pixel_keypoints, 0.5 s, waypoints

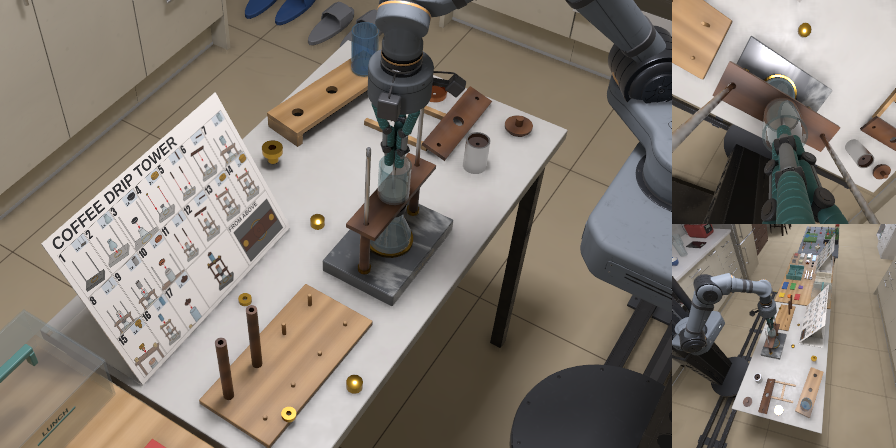R 99 -111 1617, 0 67 74, -66 -56 50, 4. Base. Camera 1369, 0 -67 -74

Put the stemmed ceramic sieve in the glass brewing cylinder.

R562319500566409498551390502 B500500500
